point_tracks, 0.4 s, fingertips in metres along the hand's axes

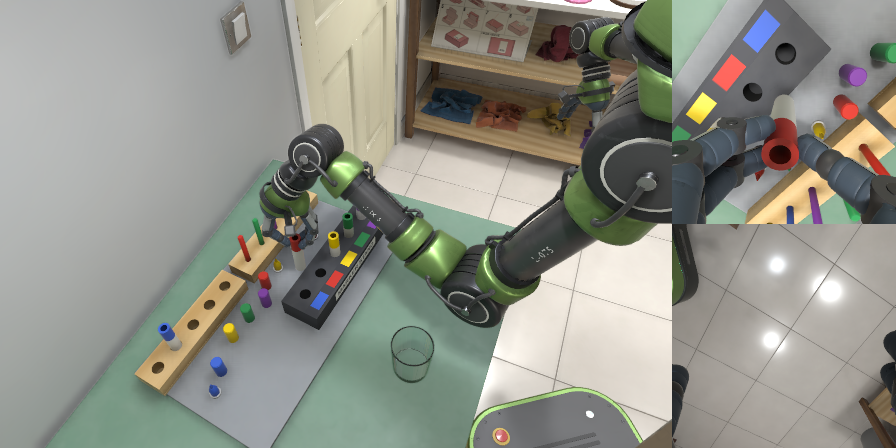R 628 -241 1264, 8 65 76, -20 -73 65, 126, tips 0 -75 146, 12 74 147, -12 74 147. L -83 31 978, 9 64 76, -99 13 0, 13, tips 0 16 145, 12 -14 147, -12 -15 146. Base. Camera 935, -8 -64 -76
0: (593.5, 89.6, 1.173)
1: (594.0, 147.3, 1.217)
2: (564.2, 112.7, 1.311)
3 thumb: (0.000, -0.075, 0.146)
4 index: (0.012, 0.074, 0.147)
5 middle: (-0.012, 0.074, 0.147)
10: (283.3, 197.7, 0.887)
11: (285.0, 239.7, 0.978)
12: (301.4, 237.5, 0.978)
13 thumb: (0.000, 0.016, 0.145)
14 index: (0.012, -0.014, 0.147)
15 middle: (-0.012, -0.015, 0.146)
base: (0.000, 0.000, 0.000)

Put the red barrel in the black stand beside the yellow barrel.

0: (593.6, 89.6, 1.173)
1: (594.1, 147.3, 1.217)
2: (564.2, 112.7, 1.311)
10: (304.1, 201.2, 0.897)
11: (307.7, 242.0, 0.989)
12: (317.6, 240.7, 0.988)
13 thumb: (0.000, 0.005, 0.141)
14 index: (0.012, -0.006, 0.143)
15 middle: (-0.012, -0.008, 0.144)
